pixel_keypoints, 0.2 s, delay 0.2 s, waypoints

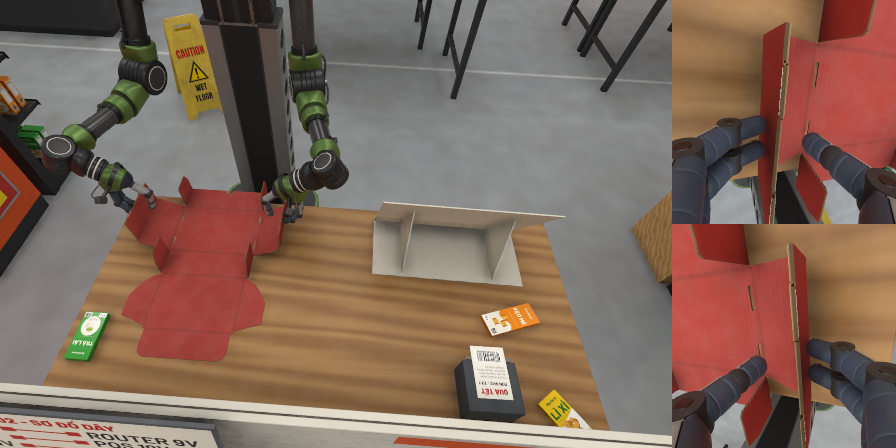R -549 -52 1108, 32 59 74, -95 14 29, 33, tips 0 -23 146, 12 27 147, -12 27 146. L -161 -27 1099, -36 55 75, -93 -26 -25, 30, tips 0 24 145, 12 -23 146, -12 -23 146. Base. Camera 955, 2 -61 -80

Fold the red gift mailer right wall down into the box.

R270411465308455472296458467t500503500i500494499m500495500 L455438445436478452451483449t500496501i500505501m500505500 B501499500
